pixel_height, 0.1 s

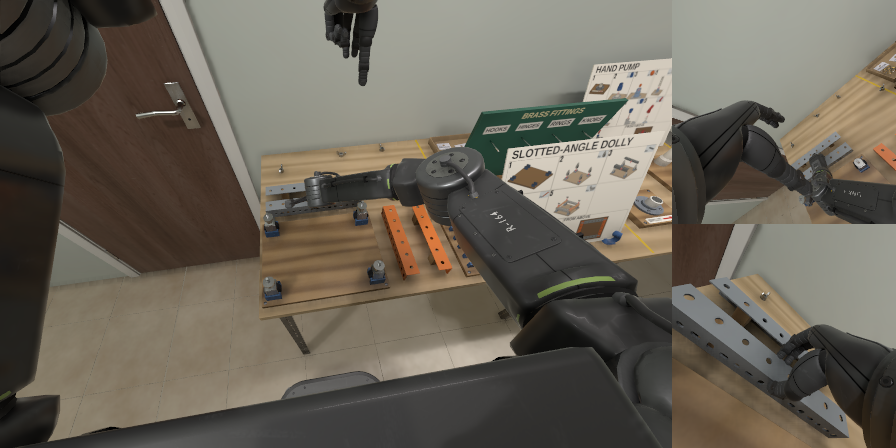R -68 598 516, -2 99 12, -16 -12 98, 31, tips 13 17 104, 20 61 106, 5 61 105, -8 34 49, -17 34 44. L 32 181 441, 0 100 0, 15 0 -99, 81, tips 13 11 103, 20 -89 104, 5 -90 105, -9 -33 55, -18 -33 50. Base. Head -9 54. Camera 643, 0 82 58, 100 0 0

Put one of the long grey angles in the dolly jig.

R313199051500500500485t502526492i498487497m499489496r500501499l500500499 L355063462500500500500t500500500i500500500m500500500l501500500 B500500500
